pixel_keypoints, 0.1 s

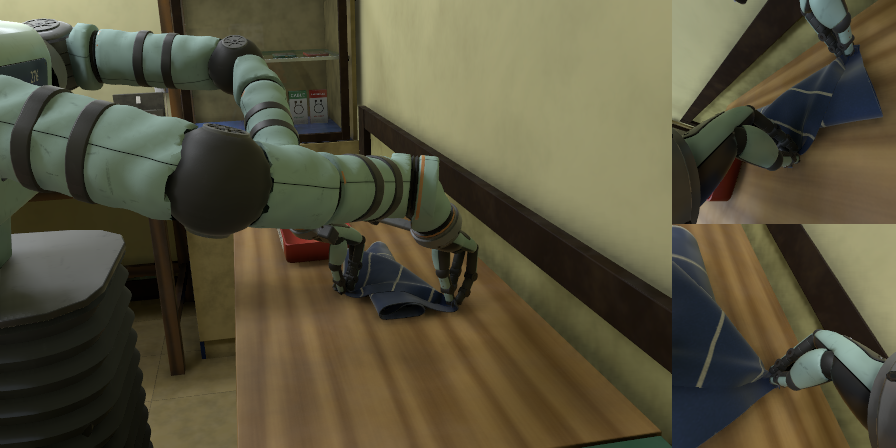R 164 97 843, 3 95 32, 78 -23 58, 0, tips 12 32 105, 20 38 104, 4 40 106. L 18 89 904, 6 94 34, -68 29 -67, 0, tips 12 -28 105, 18 -39 104, 3 -41 106. Base. Camera 1191, -3 -95 -32

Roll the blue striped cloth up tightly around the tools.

R619481500t502519493i496491496m500494496 L506477502506594503515587503t500491499i500501500m500504500 B500500500
